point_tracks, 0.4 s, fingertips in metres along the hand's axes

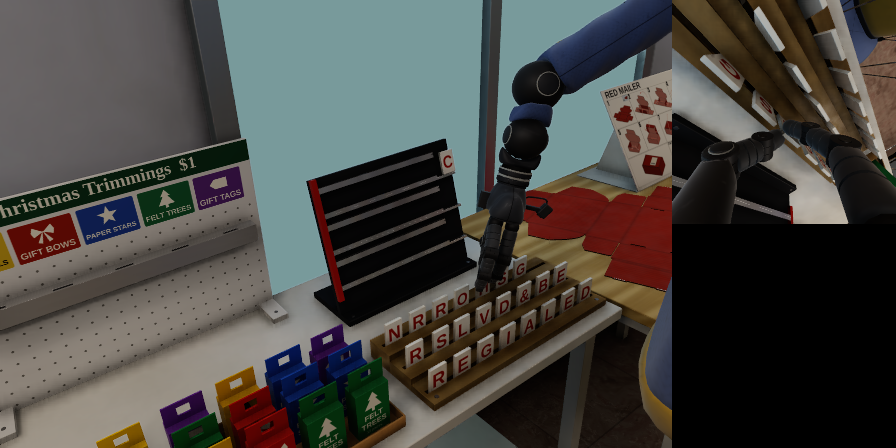R 292 92 1032, -20 94 26, -14 23 -96, 23, tips 0 -10 175, 15 7 176, -15 63 178. Camera 627, -9 -90 -43
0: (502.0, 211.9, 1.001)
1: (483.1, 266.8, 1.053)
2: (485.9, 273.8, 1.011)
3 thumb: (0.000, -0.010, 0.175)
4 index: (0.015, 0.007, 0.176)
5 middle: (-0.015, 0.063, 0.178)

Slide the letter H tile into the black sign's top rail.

0: (502.2, 201.4, 0.992)
1: (483.6, 258.3, 1.037)
2: (485.5, 262.6, 1.010)
3 thumb: (0.000, 0.001, 0.171)
4 index: (0.015, -0.010, 0.167)
